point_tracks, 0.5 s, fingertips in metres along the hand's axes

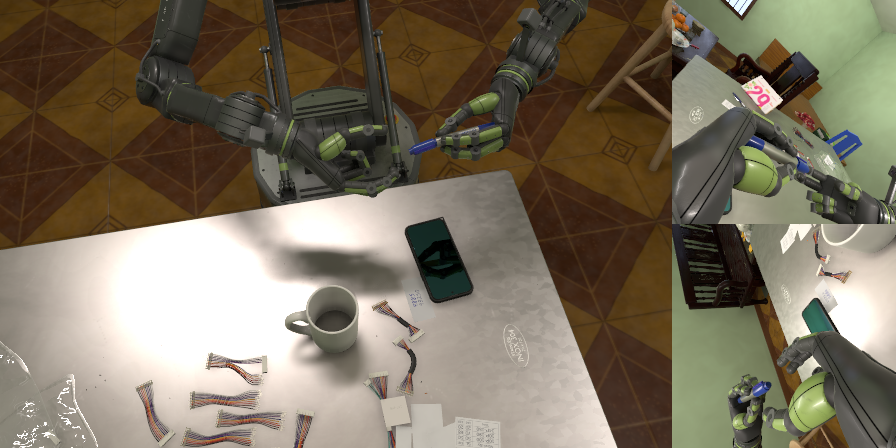R 73 -107 908, 96 -27 -6, 27 92 27, 52, tips 16 13 124, 24 81 125, 6 80 125, -10 40 66, -22 39 60. L 167 -131 906, -93 35 -3, -32 -80 50, 4, tips 16 -39 123, 25 -57 126, 6 -58 125, -10 -43 56, -22 -42 51. Camera 1689, -4 -51 -86
0: (307.4, 173.9, 0.915)
1: (377.6, 129.1, 0.898)
2: (389.6, 174.8, 0.918)
3 thumb: (0.016, 0.013, 0.124)
4 index: (0.024, 0.081, 0.125)
5 middle: (0.006, 0.080, 0.125)
6 ring: (-0.010, 0.040, 0.066)
7 little: (-0.022, 0.039, 0.060)
10: (519.4, 108.4, 0.910)
11: (442.6, 130.5, 0.912)
12: (449.0, 141.9, 0.900)
13 thumb: (0.016, -0.039, 0.123)
14 index: (0.025, -0.057, 0.126)
15 middle: (0.006, -0.058, 0.125)
16 ring: (-0.010, -0.043, 0.056)
17 little: (-0.022, -0.042, 0.051)

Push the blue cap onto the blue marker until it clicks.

0: (307.4, 173.9, 0.915)
1: (379.5, 136.8, 0.901)
2: (387.6, 167.4, 0.915)
3 thumb: (0.053, 0.105, 0.073)
4 index: (0.026, 0.141, 0.099)
5 middle: (0.004, 0.151, 0.103)
6 ring: (-0.018, 0.139, 0.104)
7 little: (-0.040, 0.121, 0.087)
10: (519.4, 108.5, 0.910)
11: (443.0, 131.4, 0.911)
12: (448.5, 141.0, 0.901)
13 thumb: (0.017, -0.052, 0.118)
14 index: (0.022, -0.048, 0.122)
15 middle: (0.006, -0.050, 0.121)
16 ring: (-0.010, -0.043, 0.055)
17 little: (-0.021, -0.042, 0.051)
